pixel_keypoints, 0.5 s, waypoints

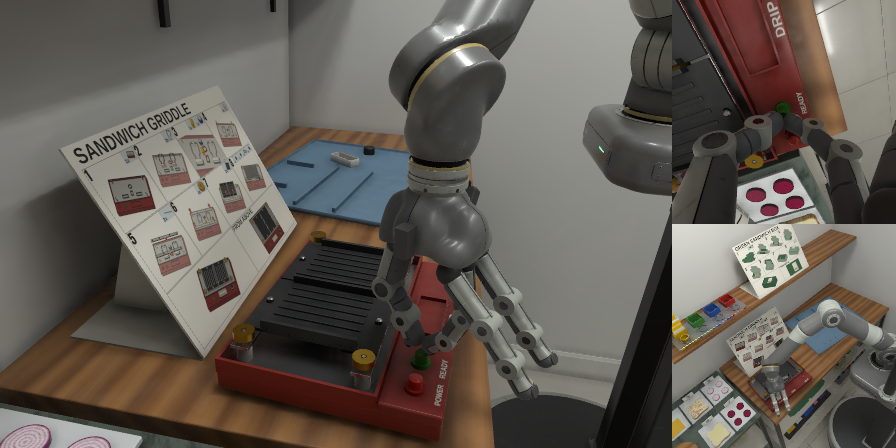R 100 124 588, 0 92 40, 78 25 -57, 0, tips 0 -13 176, 30 123 158, 0 9 178, -30 124 157. Base. Camera 1301, 3 -91 -42

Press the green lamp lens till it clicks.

R593536512576670513594682509t500505499i500495504m500492498r500492507
